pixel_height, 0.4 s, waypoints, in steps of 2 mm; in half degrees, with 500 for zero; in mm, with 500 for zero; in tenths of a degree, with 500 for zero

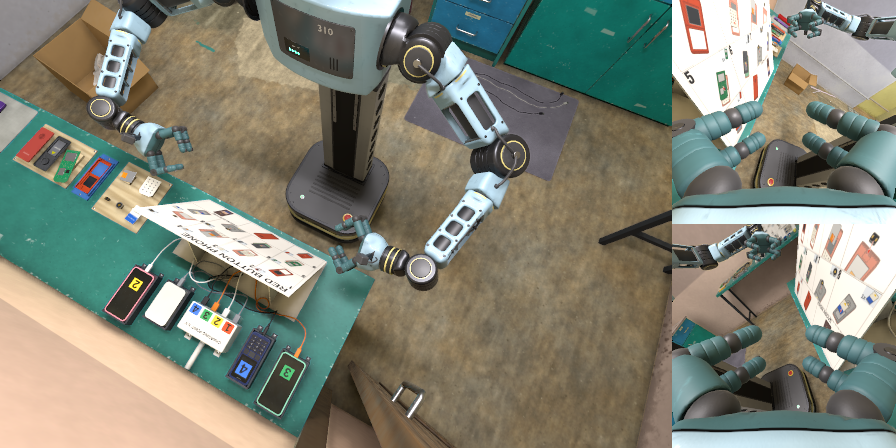R -388 790 442, 84 29 -45, -54 49 -69, 38, tips 19 -27 112, 19 27 111, -19 27 112, -19 -27 111. L -10 789 239, -85 29 45, 27 -49 83, 38, tips 19 27 112, 19 -27 112, -19 -27 111, -19 27 112. Base. Camera 1774, -1 95 32, 100 1 0

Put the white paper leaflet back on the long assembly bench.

R188156494500499499499t500500500i500501500m500501500r500499500 L335231494501501501499t500500500i500500500m500500500r500500500 B500500500
